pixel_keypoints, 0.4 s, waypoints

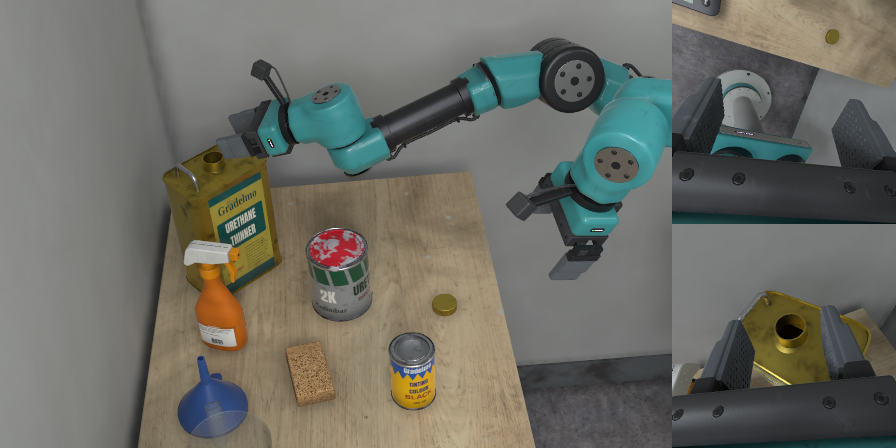R -172 -148 1662, -90 15 40, 22 -64 73, 58. L 283 18 1290, -27 58 77, -19 -81 55, 94. Camera 1259, -8 -76 -65

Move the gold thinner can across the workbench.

R452357507383397507397357507 L758435500
